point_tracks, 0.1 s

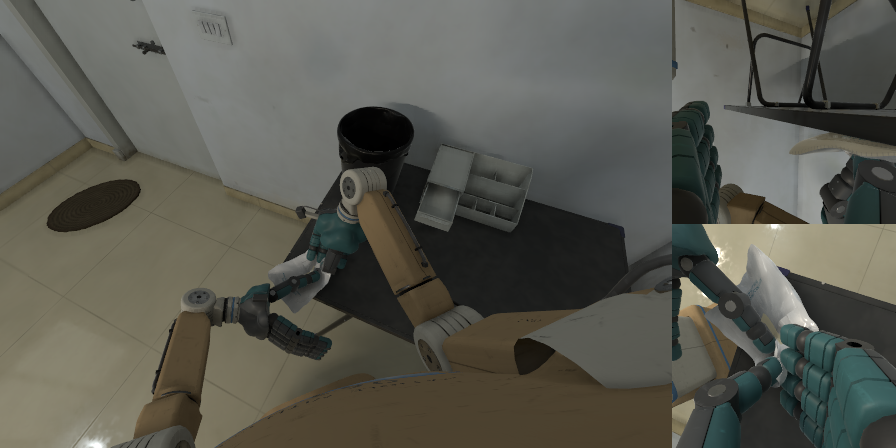R -24 95 783, -30 65 70, 9 -71 70, 0, tips 0 -13 181, 43 6 184, 14 7 184, -14 7 184, -43 6 184. L -55 217 738, 95 10 29, -11 -79 61, 156, tips 0 97 180, 43 -93 184, 14 -93 184, -14 -93 184, -43 -93 184. Camera 1488, 0 -59 -81
0: (339.9, 230.1, 0.699)
1: (325.5, 261.8, 0.776)
2: (326.4, 255.8, 0.790)
3: (0.000, -0.013, 0.181)
4: (0.043, 0.006, 0.184)
5: (0.014, 0.007, 0.184)
6: (-0.014, 0.007, 0.184)
7: (-0.043, 0.006, 0.184)
10: (263.9, 309.3, 0.703)
11: (310.9, 278.1, 0.792)
12: (315.2, 346.4, 0.685)
13: (0.000, 0.097, 0.180)
14: (0.043, -0.093, 0.184)
15: (0.014, -0.093, 0.184)
16: (-0.014, -0.093, 0.184)
17: (-0.043, -0.093, 0.184)

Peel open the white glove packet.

0: (338.8, 229.2, 0.697)
1: (324.1, 261.3, 0.773)
2: (325.0, 255.3, 0.787)
3: (0.000, 0.016, 0.165)
4: (0.043, -0.005, 0.178)
5: (0.014, -0.005, 0.178)
6: (-0.014, -0.005, 0.178)
7: (-0.043, -0.005, 0.178)
10: (264.2, 309.8, 0.706)
11: (311.0, 280.0, 0.797)
12: (315.2, 347.0, 0.684)
